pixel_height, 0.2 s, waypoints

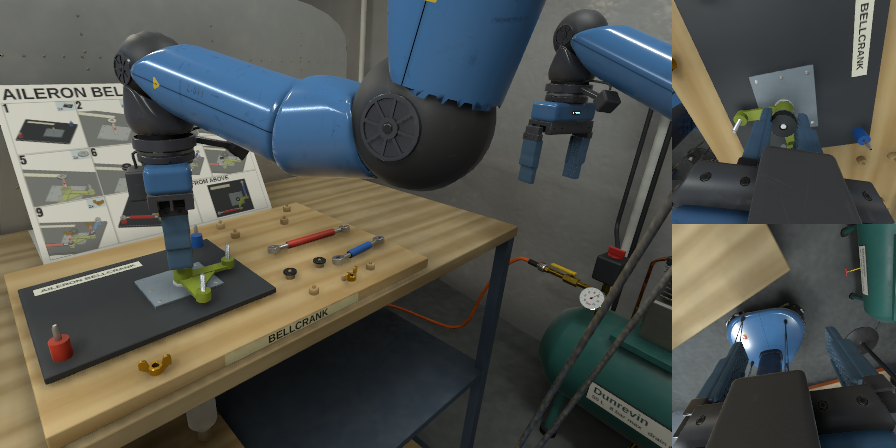R 386 177 706, 0 100 0, 94 0 35, 94. L -198 233 475, 0 100 0, -34 0 94, 29. Camera 308, 1 37 93, 100 -2 0

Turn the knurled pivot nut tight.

R549172132 L179251076500558500471
